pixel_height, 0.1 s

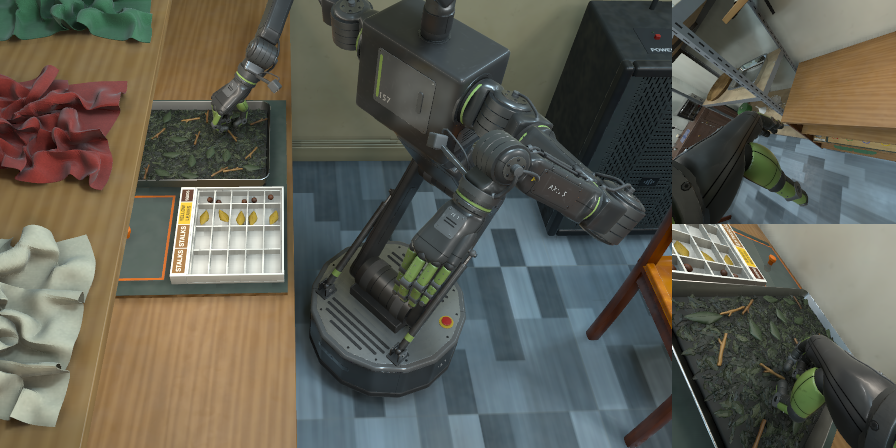R -225 1189 1315, -3 100 -1, -83 -3 -55, 6, tips 18 32 107, 18 62 108, 6 43 74, -10 40 66, -21 39 60. L 182 846 618, 0 100 0, 72 0 69, 96, tips 15 12 123, 21 -106 124, 4 -106 125, -13 -107 122, -28 -104 102. Base. Camera 1231, 4 77 64, 100 -5 0

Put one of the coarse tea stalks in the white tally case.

R228132028500501500500t500500500i500500500m500500500r500500499l500500500 L424270385500500500500 B500500500
